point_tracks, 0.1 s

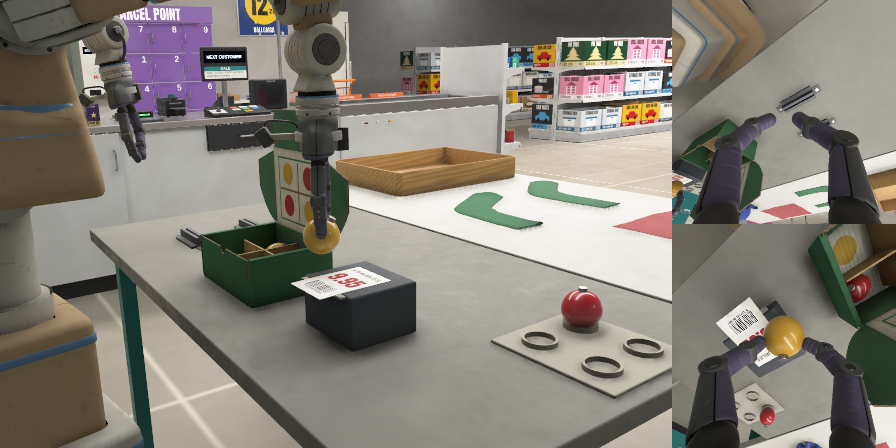R -19 -2 877, 4 97 24, 6 -25 97, 40, tips 0 -29 146, 0 28 147. L -398 -142 1253, 20 95 25, -4 -25 97, 18, tips 0 17 146, 0 -17 147. Base. Camera 358, -3 -97 -24
0: (318.1, 136.7, 0.848)
1: (320.2, 227.0, 0.848)
2: (323.5, 216.7, 0.906)
3: (0.000, -0.029, 0.146)
4: (0.000, 0.028, 0.147)
10: (121.0, 93.3, 1.223)
11: (140.5, 151.4, 1.271)
12: (135.5, 153.9, 1.234)
13: (0.000, 0.017, 0.146)
14: (0.000, -0.017, 0.147)
base: (0.000, 0.000, 0.000)

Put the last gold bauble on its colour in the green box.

0: (290.2, 135.4, 0.887)
1: (292.2, 220.5, 0.894)
2: (296.0, 213.3, 0.938)
3: (0.000, -0.021, 0.144)
4: (0.000, 0.018, 0.144)
10: (121.0, 93.3, 1.223)
11: (140.5, 151.4, 1.271)
12: (135.5, 153.9, 1.235)
13: (0.000, 0.018, 0.146)
